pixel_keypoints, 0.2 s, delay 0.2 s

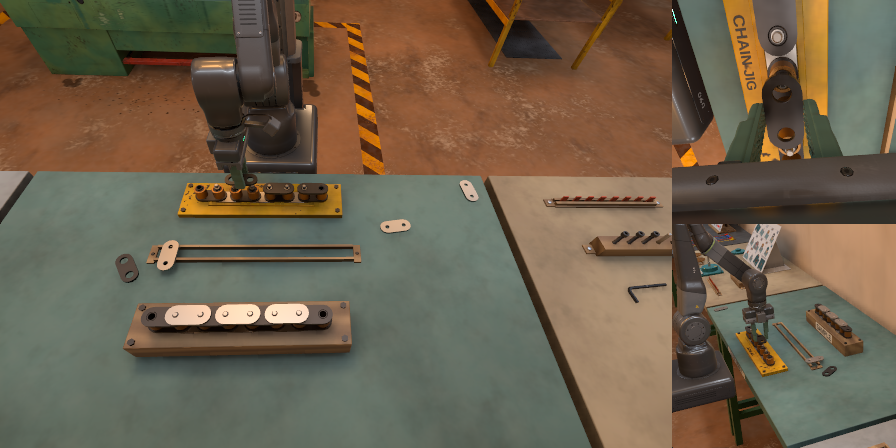R -211 -106 740, -4 60 80, 2 80 -60, 33. Base. Camera 626, 5 -60 -80

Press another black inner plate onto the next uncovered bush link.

R395365503406425490404434516 B500500500
